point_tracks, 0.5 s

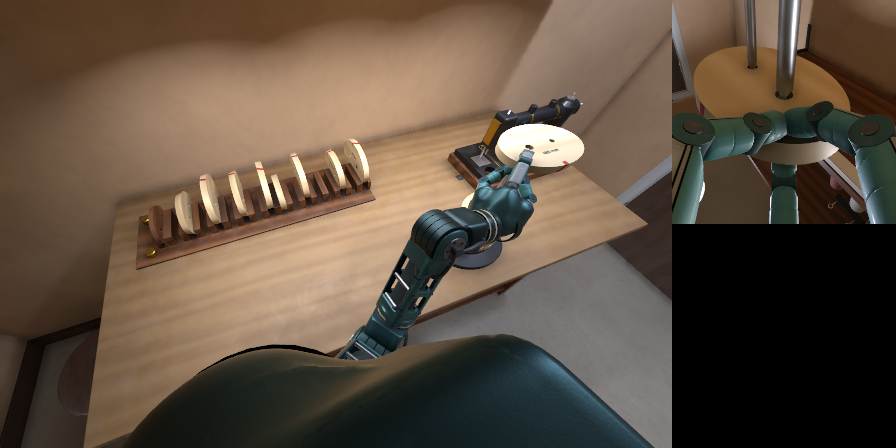R 344 -105 511, 57 -73 38, -76 -64 -9, 9, tips 0 -6 146, 6 4 148, -22 12 154. Base. Head -36 54. Camera 695, 0 -59 -81
0: (494.9, 212.8, 0.466)
1: (522.0, 172.5, 0.512)
2: (511.3, 162.5, 0.510)
3: (0.000, -0.006, 0.146)
4: (0.006, 0.004, 0.148)
5: (-0.022, 0.012, 0.154)
base: (0.000, 0.000, 0.000)
head: (-0.628, 0.941)

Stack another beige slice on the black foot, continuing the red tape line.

0: (472.2, 242.1, 0.542)
1: (499.5, 206.2, 0.589)
2: (486.5, 194.4, 0.585)
3: (0.000, 0.010, 0.135)
4: (-0.019, -0.011, 0.124)
5: (0.019, -0.012, 0.122)
